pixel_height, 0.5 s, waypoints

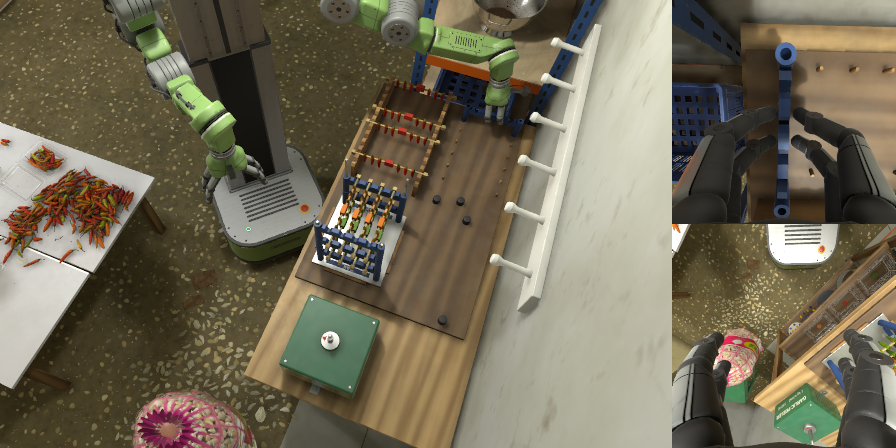R -267 1118 689, 0 100 0, 92 0 38, 126, tips 18 -74 147, 18 74 147, -18 74 147, -18 -74 147. L 508 1301 1055, 20 98 -7, -37 1 -93, 17, tips 18 17 147, 18 -16 146, -18 -16 146, -18 17 147. Base. Camera 1373, -1 89 46, 100 1 0

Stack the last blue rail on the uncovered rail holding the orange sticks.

R234184255500500500500 L495116072500500500489t500493500i500506501m500506501r500493500 B500500500
